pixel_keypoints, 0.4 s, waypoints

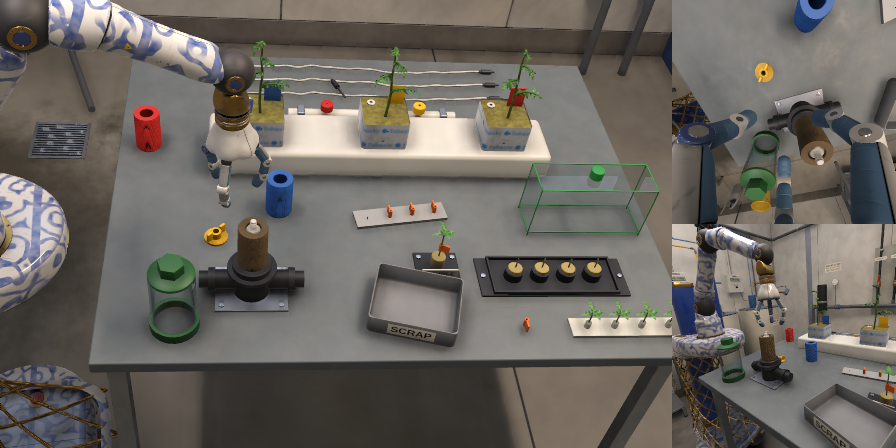R -187 -73 1600, -8 69 72, 75 52 -42, 70, tips 0 -43 147, 37 21 147, -37 22 147. Base. Camera 1326, 9 -69 -72

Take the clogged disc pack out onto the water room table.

R416396468396452471434493469t500500501i501501500m500500501 B500500500
